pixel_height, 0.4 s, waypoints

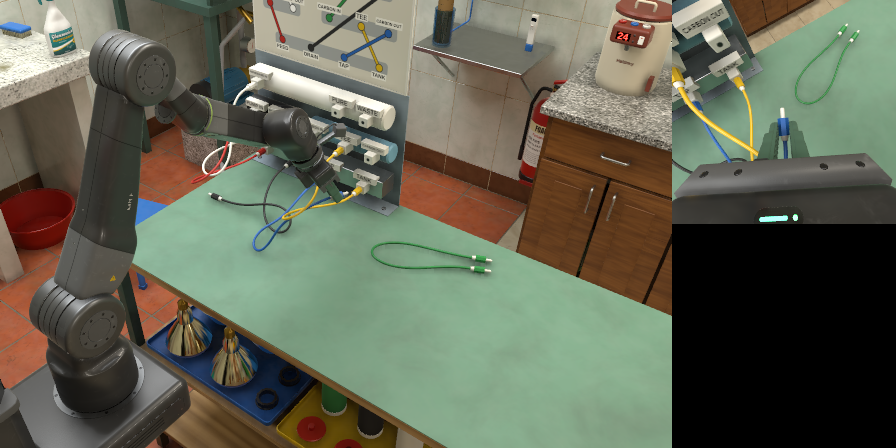R 12 815 1188, 43 87 23, 47 0 -88, 15. Base. Camera 979, 1 60 80, 100 -2 0

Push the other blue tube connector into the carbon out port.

R336171204498457503486 B500500500
